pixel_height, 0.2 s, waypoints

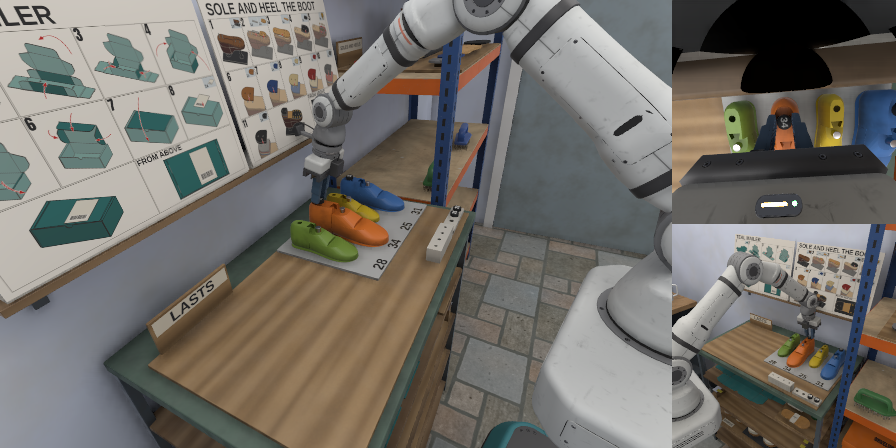R -70 390 802, -22 97 12, 48 0 88, 22. Base. Camera 501, -3 51 86, 100 7 0

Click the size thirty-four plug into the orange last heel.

R318195110500500500509 B500500500
